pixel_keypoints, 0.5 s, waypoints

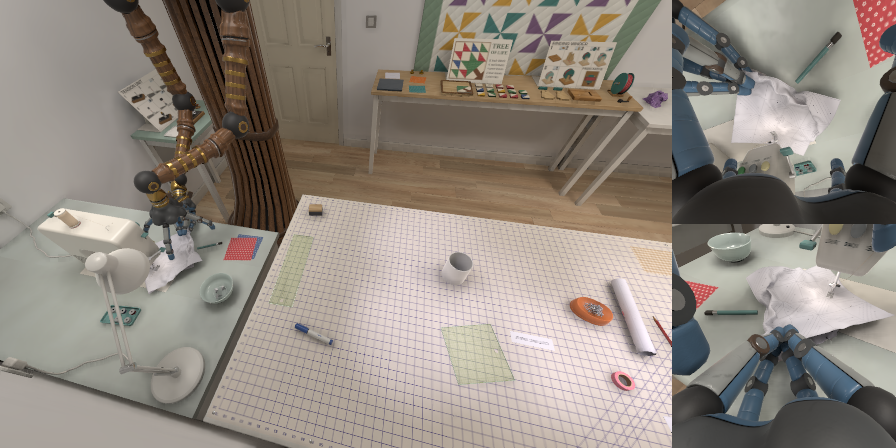R -725 37 1283, 25 93 -27, -73 36 58, 0, tips 0 -9 183, 12 -2 184, -2 8 183, -14 1 182. L -675 37 1176, -2 66 75, 99 -10 11, 195, tips 0 137 159, 138 0 162, 0 -139 162, -138 0 162. Base. Camera 1811, -4 -65 -76

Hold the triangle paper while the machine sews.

R345477499348510499347512499t500515492i477502489m502479489r520499489 L333483500371507499319515501t500501500i500500500m500501500r500500500 B500501500
